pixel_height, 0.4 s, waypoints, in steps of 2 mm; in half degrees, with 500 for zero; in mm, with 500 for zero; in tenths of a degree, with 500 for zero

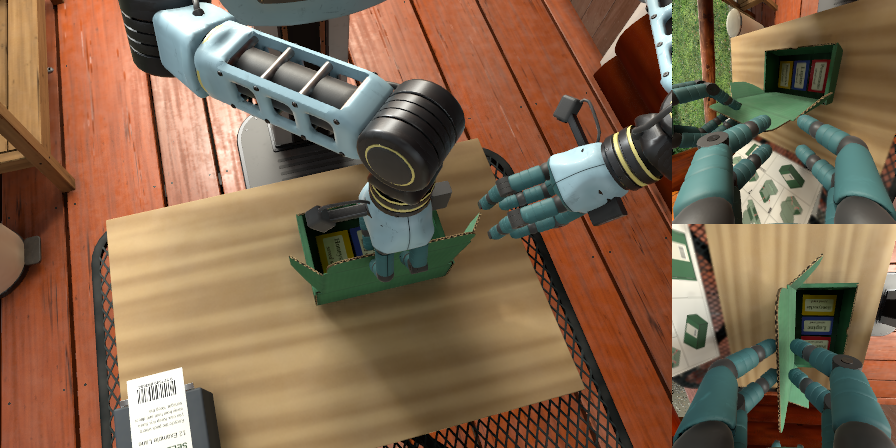R 64 570 215, 1 100 -6, -24 6 97, 12, tips 19 -14 131, 19 14 131, -19 13 131, -19 -13 131. L 202 554 251, -60 79 -6, 76 60 26, 26, tips 19 21 131, 19 -21 131, -19 -21 131, -19 21 131. Base. Camera 1560, 0 92 40, 100 0 0

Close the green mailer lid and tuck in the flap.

R381234493466500492489t500506500i500494500m500492500r500508499 L504215503499500499501m500500500r500500500 B500501500
